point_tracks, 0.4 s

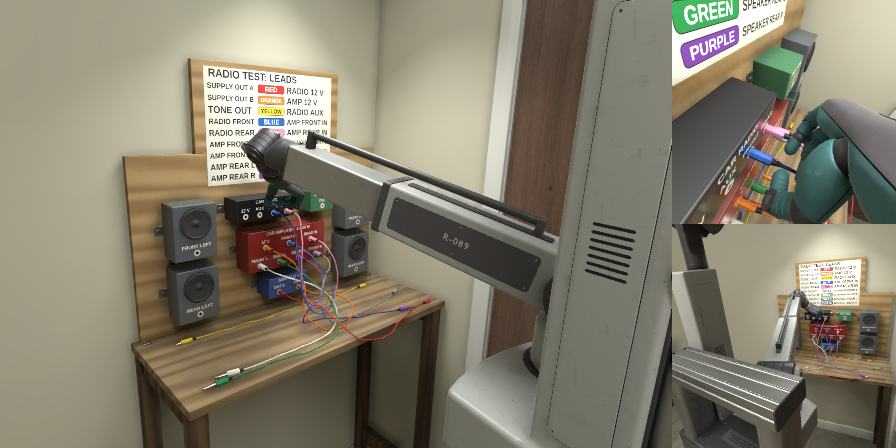R -155 -39 1182, -32 79 51, 73 -14 67, 5, tips 18 31 104, 18 66 105, 6 36 86, -8 31 77, -18 32 68. Base. Camera 1419, 2 -97 -24
0: (289.4, 170.4, 1.120)
1: (273.6, 209.1, 1.173)
2: (281.2, 208.0, 1.190)
3: (0.018, 0.031, 0.104)
4: (0.018, 0.066, 0.105)
5: (0.006, 0.036, 0.086)
6: (-0.008, 0.031, 0.077)
7: (-0.018, 0.032, 0.068)
base: (0.000, 0.000, 0.000)

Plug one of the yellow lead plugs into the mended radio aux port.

0: (275.1, 187.7, 1.078)
1: (258.1, 229.5, 1.118)
2: (265.5, 227.9, 1.138)
4: (0.017, 0.065, 0.105)
5: (0.006, 0.036, 0.087)
7: (-0.018, 0.032, 0.071)
